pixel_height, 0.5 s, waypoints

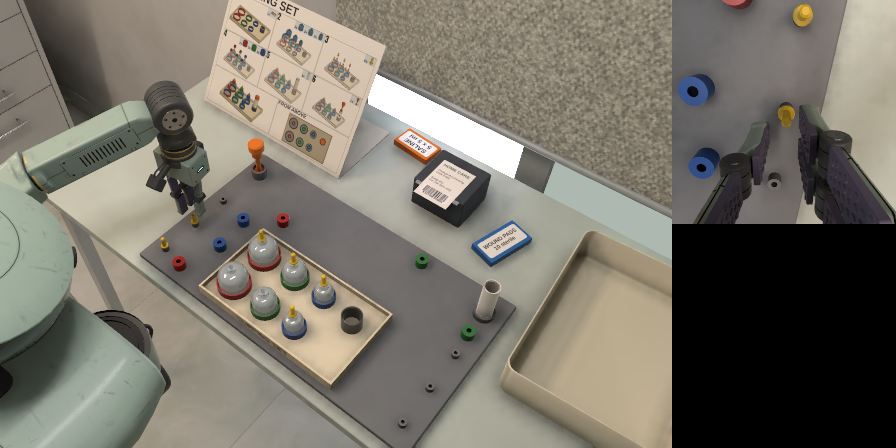R -279 969 850, 0 100 0, -86 0 51, 22. Base. Camera 1044, 0 77 64, 100 0 0

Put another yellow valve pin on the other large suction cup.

R194211047500500500478 B500500500
